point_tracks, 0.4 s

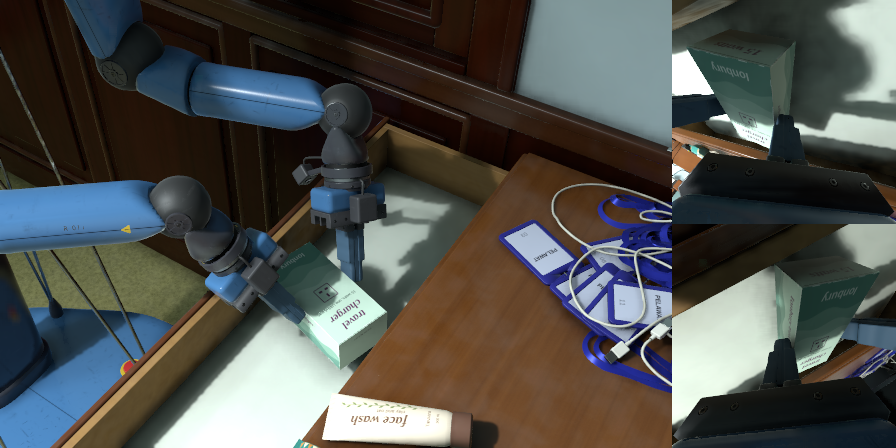R -59 118 1087, 58 62 53, 59 -77 25, 0. L 22 67 1132, 5 97 22, 83 -16 54, 0. Camera 1620, 0 -71 -70
0: (234.0, 257.5, 1.023)
1: (286.7, 316.7, 1.084)
2: (295.7, 304.9, 1.089)
10: (346.7, 186.4, 1.106)
11: (356.4, 269.2, 1.138)
12: (344.7, 272.0, 1.127)

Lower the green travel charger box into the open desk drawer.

0: (238.5, 272.9, 1.048)
1: (291.2, 328.5, 1.110)
2: (299.8, 316.8, 1.115)
10: (344.9, 206.9, 1.129)
11: (353.1, 287.8, 1.161)
12: (341.7, 290.4, 1.150)
